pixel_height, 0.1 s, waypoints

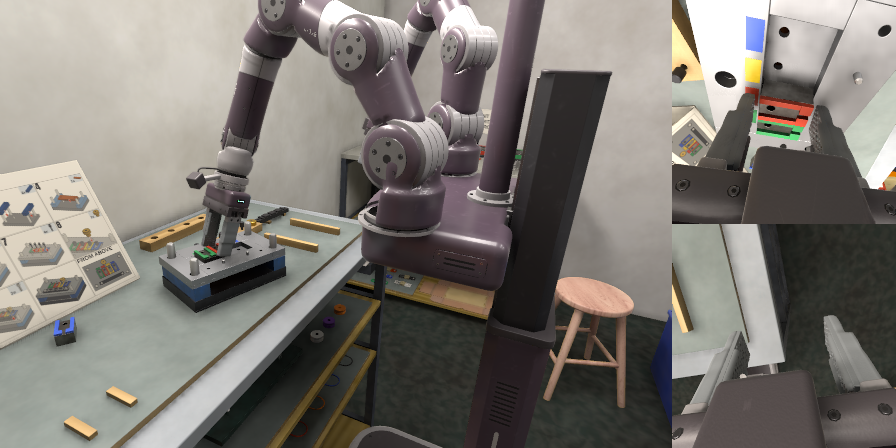R 107 265 1240, -27 96 12, 44 1 90, 70. L -238 360 779, -22 95 -22, 71 1 -70, 52. Base. Camera 462, 1 36 93, 100 -3 0

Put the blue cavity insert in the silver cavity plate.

R367157196 L215245101499499501500 B500499500
